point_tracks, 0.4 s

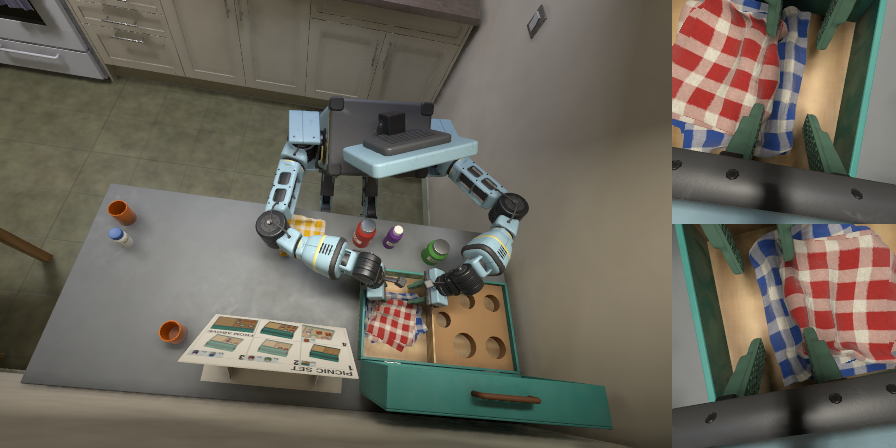R 158 226 1082, 35 50 80, -8 86 -50, 42. L 254 236 1091, -60 36 71, 7 -86 50, 42. Base. Camera 1111, 13 -43 -90
0: (373.6, 278.1, 0.986)
1: (382.8, 282.4, 1.097)
2: (382.7, 300.3, 1.066)
10: (440.8, 285.3, 1.005)
11: (410.5, 284.6, 1.106)
12: (411.4, 302.6, 1.075)
base: (0.000, 0.000, 0.000)

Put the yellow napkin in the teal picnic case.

0: (377.1, 270.1, 0.954)
1: (386.5, 273.1, 1.067)
2: (386.2, 293.3, 1.035)
10: (446.3, 277.7, 0.973)
11: (414.7, 275.5, 1.077)
12: (415.5, 295.8, 1.045)
